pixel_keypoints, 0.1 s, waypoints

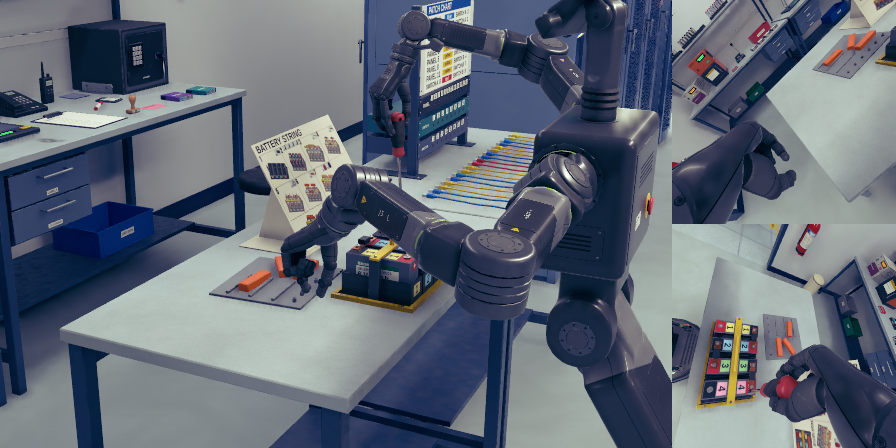R 141 -229 2134, 23 87 43, -83 41 -39, 26, tips 17 28 126, 23 71 129, 2 69 129, -10 41 66, -22 39 60. L -39 106 1564, 0 95 31, 81 18 -55, 6, tips 16 -32 124, 16 -62 126, 6 -43 74, -10 -40 66, -22 -39 59. Base. Camera 792, 0 -95 -31

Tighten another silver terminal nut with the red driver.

R555272492570342491559350494t500516496i499493499m500493498r500500499l501501499 L475492499481596500471592499t500500500i500500500m500500500r500500500l500500499 B500500500
